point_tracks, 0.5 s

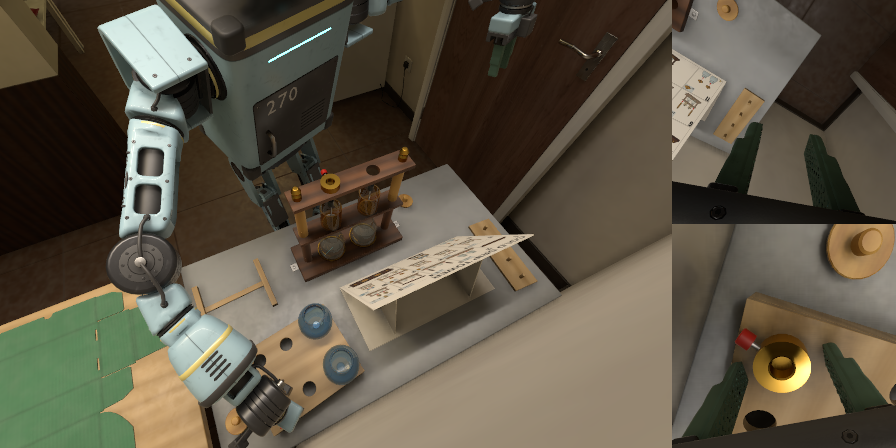R -126 421 709, -1 52 85, -89 -39 23, 66. L 398 -385 752, 13 62 78, 70 -61 37, 38. Base. Camera 1604, 0 -52 -86
0: (271.5, 404.3, 0.607)
1: (296.3, 415.3, 0.699)
2: (264.7, 395.5, 0.719)
10: (513.5, 8.8, 0.658)
11: (503.5, 60.6, 0.763)
12: (491.6, 70.7, 0.741)
base: (0.000, 0.000, 0.000)

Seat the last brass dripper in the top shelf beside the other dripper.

0: (271.5, 404.3, 0.607)
1: (290.1, 411.4, 0.703)
2: (270.6, 399.2, 0.716)
10: (513.5, 9.0, 0.659)
11: (503.5, 60.8, 0.763)
12: (491.6, 70.8, 0.741)
